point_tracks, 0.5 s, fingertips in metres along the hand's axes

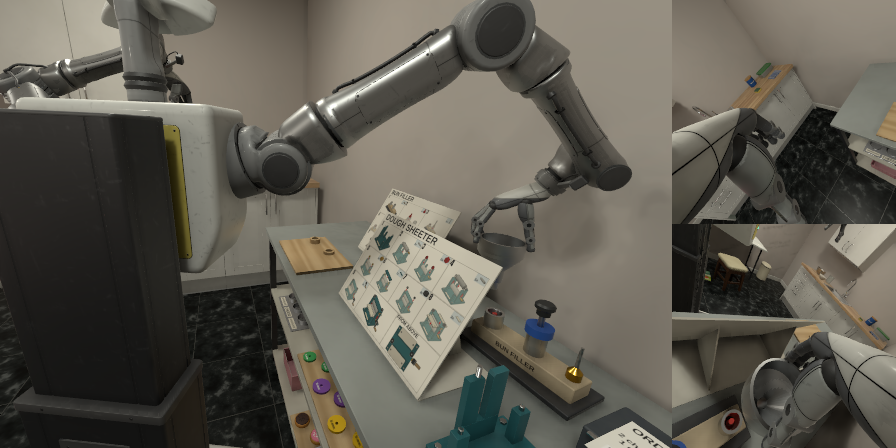R 389 41 711, -4 95 30, -84 -20 50, 94, tips 9 -7 134, 25 103 135, 6 104 135, -11 98 131. L -540 -378 1065, -4 96 29, -7 28 -96, 104, tips 9 10 133, 25 -112 135, 7 -113 135, -11 -113 131. Base. Camera 491, 4 -96 -29
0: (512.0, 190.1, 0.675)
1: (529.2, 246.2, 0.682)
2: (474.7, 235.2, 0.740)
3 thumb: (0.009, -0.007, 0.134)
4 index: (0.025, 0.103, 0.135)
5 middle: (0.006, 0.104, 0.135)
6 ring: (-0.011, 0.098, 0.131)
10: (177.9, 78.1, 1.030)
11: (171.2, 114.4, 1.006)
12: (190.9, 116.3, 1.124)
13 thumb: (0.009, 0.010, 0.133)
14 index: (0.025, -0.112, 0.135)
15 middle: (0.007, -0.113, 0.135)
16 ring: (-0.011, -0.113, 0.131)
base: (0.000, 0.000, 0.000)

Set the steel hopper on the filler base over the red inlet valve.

0: (516.8, 210.8, 0.669)
1: (530.7, 266.3, 0.679)
2: (482.6, 255.6, 0.729)
3 thumb: (0.010, 0.032, 0.136)
4 index: (0.023, 0.081, 0.136)
5 middle: (0.007, 0.091, 0.135)
6 ring: (-0.010, 0.093, 0.131)
10: (178.0, 78.1, 1.030)
11: (171.3, 114.4, 1.006)
12: (191.0, 116.4, 1.124)
